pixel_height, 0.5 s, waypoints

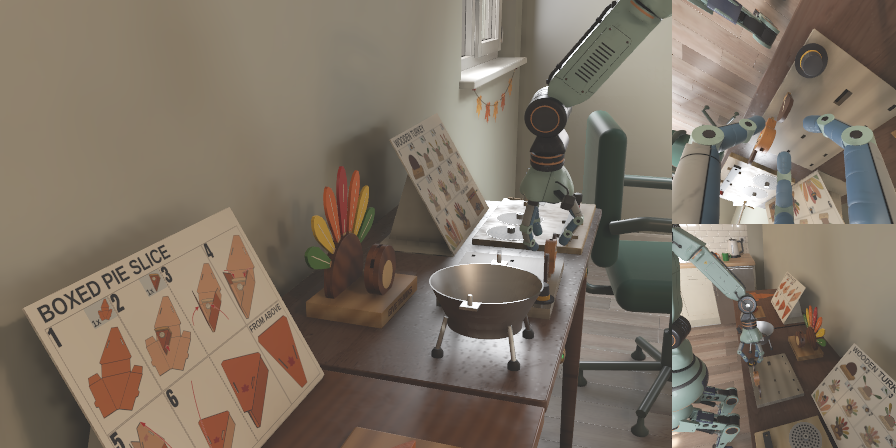R 385 437 1354, 8 98 20, -93 0 36, 49, tips 0 -33 146, 28 17 146, -28 17 146. Base. Camera 560, -1 28 96, 100 3 0

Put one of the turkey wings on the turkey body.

R543257081500500500485t500508500i493496500m506497500 B500500500
